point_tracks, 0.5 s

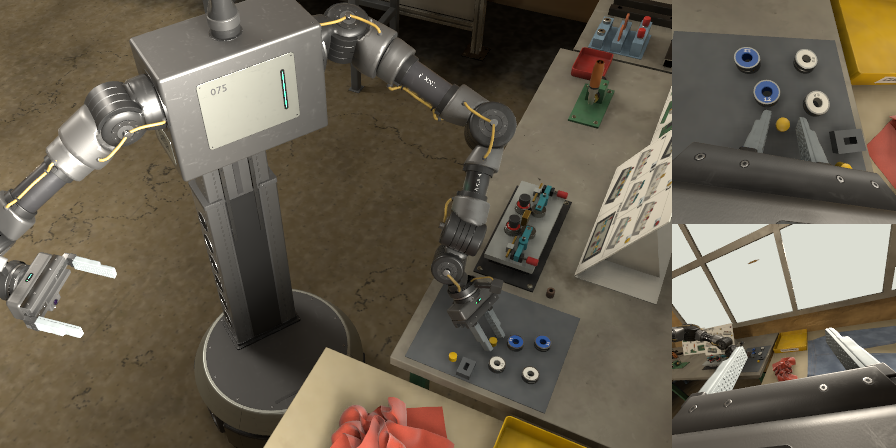R -403 126 1237, 96 21 -16, -26 75 -61, 110. L 351 257 1677, 51 83 24, -68 56 -47, 36. Camera 1435, -5 -68 -73
0: (25.5, 283.1, 1.257)
1: (108.6, 268.5, 1.277)
2: (72.0, 332.2, 1.198)
10: (466.9, 294.9, 1.648)
11: (484.5, 346.0, 1.663)
12: (499.2, 330.2, 1.690)

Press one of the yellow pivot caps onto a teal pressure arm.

0: (25.6, 283.1, 1.257)
1: (108.7, 268.5, 1.277)
2: (72.0, 332.2, 1.198)
10: (467.0, 294.8, 1.648)
11: (489.3, 340.8, 1.672)
12: (494.5, 335.1, 1.681)
